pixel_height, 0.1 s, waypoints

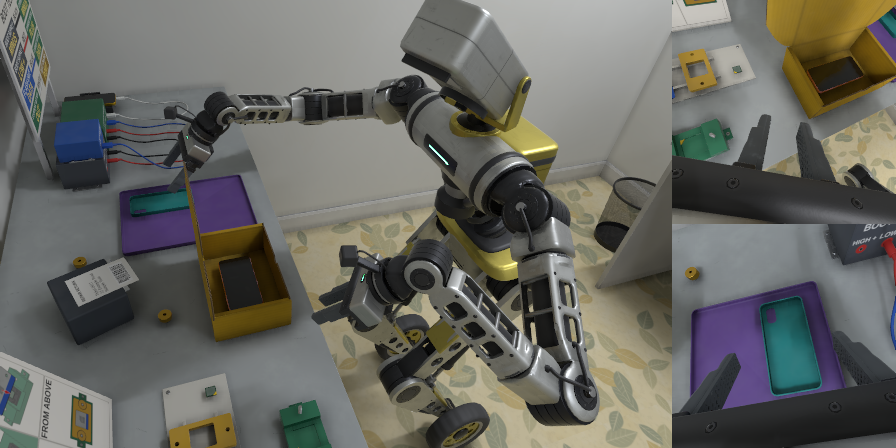R -352 728 989, -60 77 -22, -33 0 94, 101. L 23 646 529, -67 72 19, 27 0 96, 30. Base. Camera 817, 4 66 75, 100 -7 0

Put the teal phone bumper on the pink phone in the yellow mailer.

R169174086500498501500 L324307171500500501500 B500500500
